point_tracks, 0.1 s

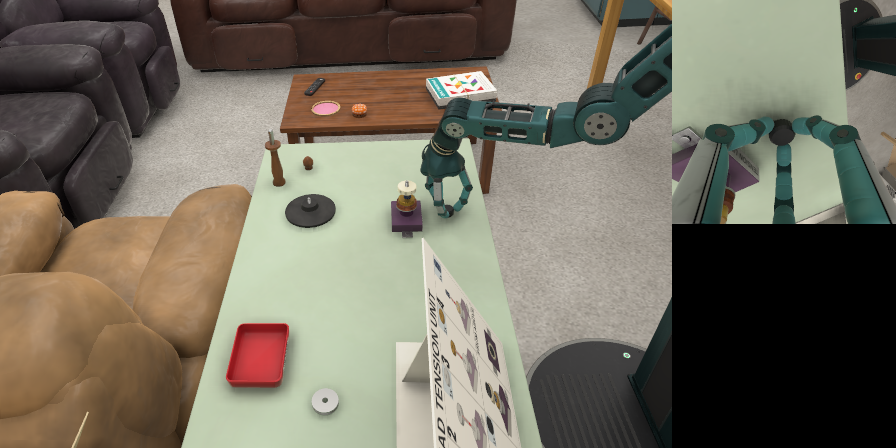R 262 -39 1288, 21 86 47, 53 30 -79, 27, tips 0 -22 153, 17 10 152, -20 12 152. Base. Camera 844, -7 -76 -65
0: (440.9, 159.5, 1.231)
1: (440.1, 203.4, 1.307)
2: (454.1, 209.1, 1.269)
3: (0.000, -0.022, 0.153)
4: (0.017, 0.010, 0.152)
5: (-0.020, 0.012, 0.152)
base: (0.000, 0.000, 0.000)

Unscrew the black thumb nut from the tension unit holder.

0: (440.8, 159.1, 1.231)
1: (439.8, 203.0, 1.307)
2: (454.4, 208.9, 1.268)
3: (0.000, -0.024, 0.153)
4: (0.018, 0.011, 0.152)
5: (-0.021, 0.012, 0.152)
